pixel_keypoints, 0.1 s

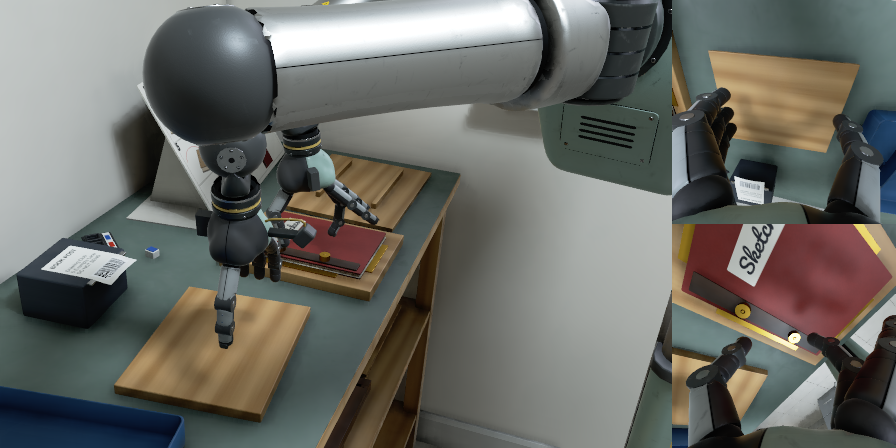R -40 13 1222, 8 88 48, 95 -22 24, 65, tips 0 -48 145, 23 103 129, 0 35 147, -23 101 130. L -122 100 976, -2 82 57, -23 55 -80, 118, tips 0 69 145, 23 -67 147, 0 -67 147, -23 -67 147. Base. Camera 654, 5 -89 -46

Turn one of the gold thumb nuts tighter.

R465412500453518500489502502t500509500i500499501m500488500r500500499 L402501500388666498423564502t500500500i500500500m500500500r500500500
